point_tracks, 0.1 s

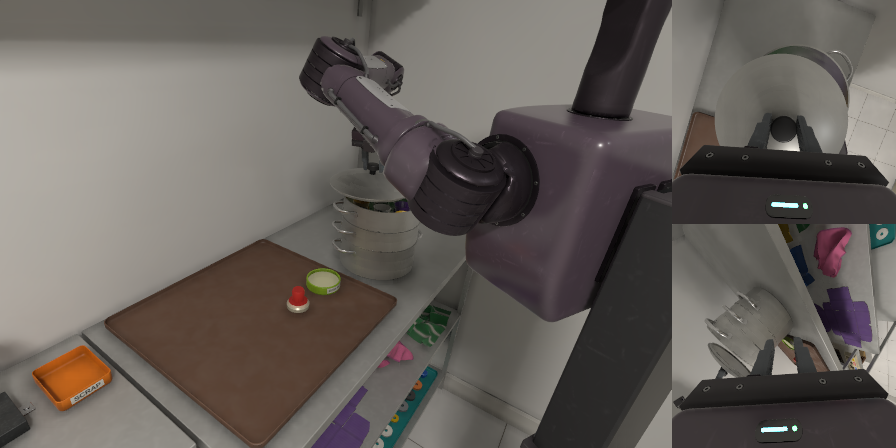R 455 61 1104, -83 29 48, 17 94 -29, 28. L 107 -164 1112, 7 70 71, 93 21 -30, 35. Base. Camera 676, 6 -89 -45
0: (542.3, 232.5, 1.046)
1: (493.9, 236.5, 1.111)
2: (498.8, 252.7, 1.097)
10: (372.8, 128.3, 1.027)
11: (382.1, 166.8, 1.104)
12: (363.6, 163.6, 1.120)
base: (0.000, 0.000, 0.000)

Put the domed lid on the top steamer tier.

0: (542.1, 232.5, 1.046)
1: (493.8, 236.5, 1.111)
2: (498.6, 252.7, 1.097)
10: (375.9, 134.3, 1.036)
11: (379.1, 171.0, 1.118)
12: (372.4, 169.8, 1.124)
